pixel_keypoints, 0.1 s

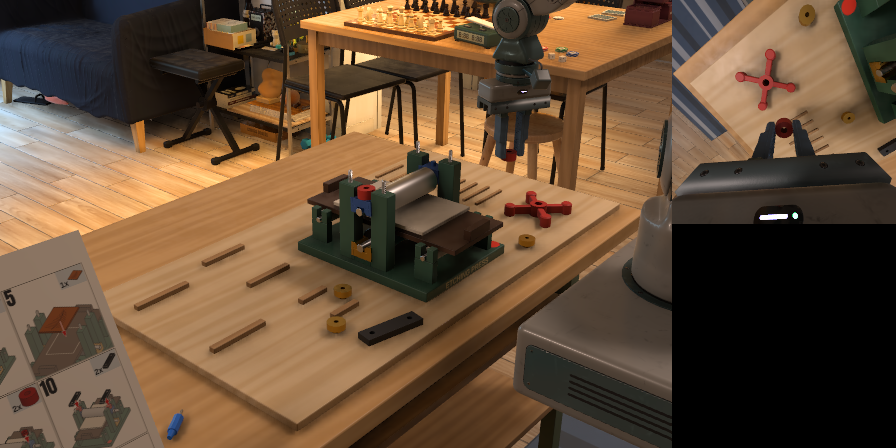R 294 -126 1445, 1 91 42, -94 15 -29, 24. Base. Camera 615, -2 -91 -42

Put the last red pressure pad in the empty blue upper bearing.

R656266466656372466646376469 B500500500
